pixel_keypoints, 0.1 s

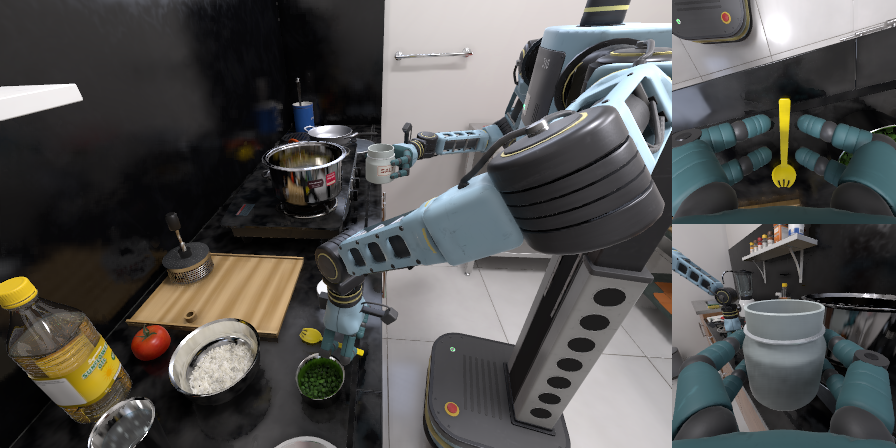R 126 -162 854, -72 40 -56, -69 -36 63, 71, tips 19 -43 130, 19 45 132, -19 45 131, -19 -43 131. L 23 237 602, 5 84 53, -38 51 -77, 22, tips 19 19 109, 19 -19 109, -19 -20 109, -19 19 109. Base. Camera 535, -5 -84 -54

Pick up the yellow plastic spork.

R570394501555416506534407496t500531493i500453486m500453486r500546487 L509624519508698521514676513t500500500i500500500m500501500r500500500 B500500500
